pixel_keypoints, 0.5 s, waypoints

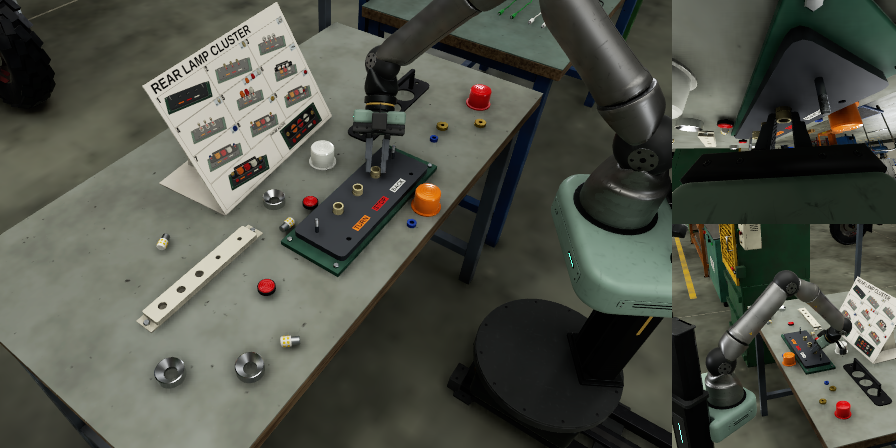R 87 -123 1172, -6 99 8, 100 7 -5, 21. Base. Camera 810, 1 -69 -73

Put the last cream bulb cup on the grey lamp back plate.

R542333501520414502557417500 B500500500
